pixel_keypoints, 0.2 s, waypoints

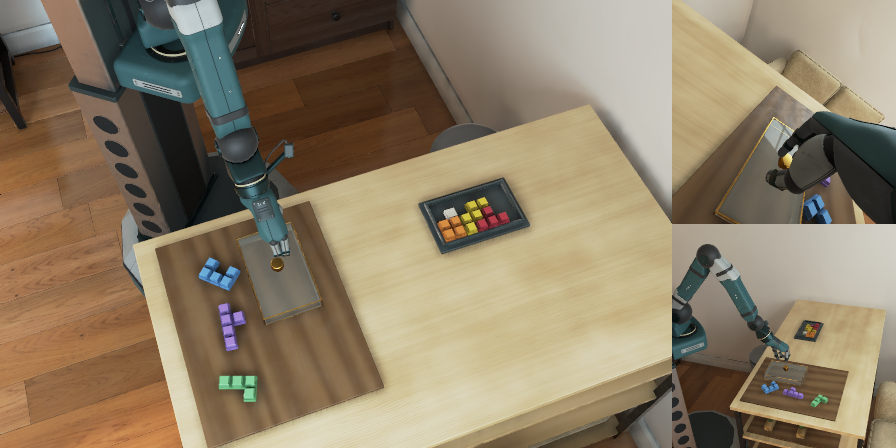R -105 36 1480, 13 45 88, 27 84 -47, 14, tips 15 27 125, 16 67 126, 7 44 74. Base. Camera 1372, -2 -51 -86

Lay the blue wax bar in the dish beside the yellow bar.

R393496498417529494416548496t500499500i500500500m500499499 B500500500
